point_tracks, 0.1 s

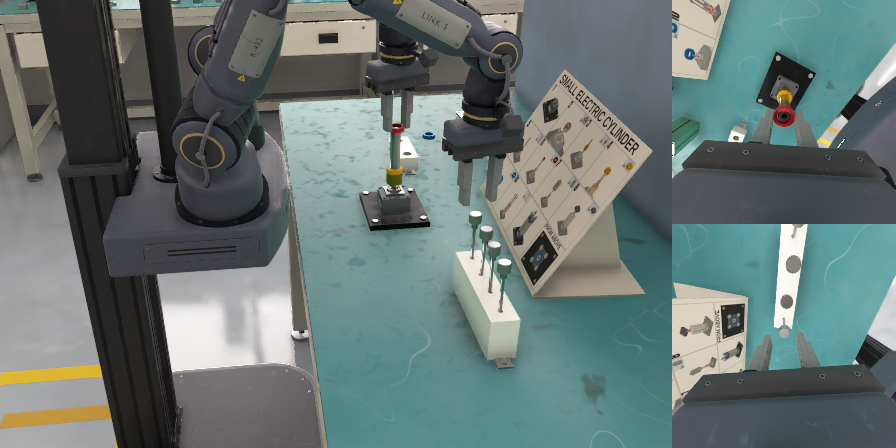R 218 -45 1111, 1 88 48, -95 16 -26, 35. L 115 -191 1368, 2 88 48, -88 23 -40, 29. Base. Camera 680, -1 -88 -48
0: (483.8, 119.8, 1.053)
1: (492.9, 190.9, 1.118)
2: (460.8, 196.2, 1.104)
10: (397.2, 59.4, 1.311)
11: (384.5, 124.3, 1.359)
12: (406.5, 119.6, 1.378)
base: (0.000, 0.000, 0.000)

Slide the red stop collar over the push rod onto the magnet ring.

0: (483.6, 119.7, 1.053)
1: (492.8, 190.9, 1.118)
2: (460.6, 196.2, 1.103)
10: (396.3, 70.0, 1.320)
11: (390.6, 132.7, 1.374)
12: (399.5, 130.7, 1.382)
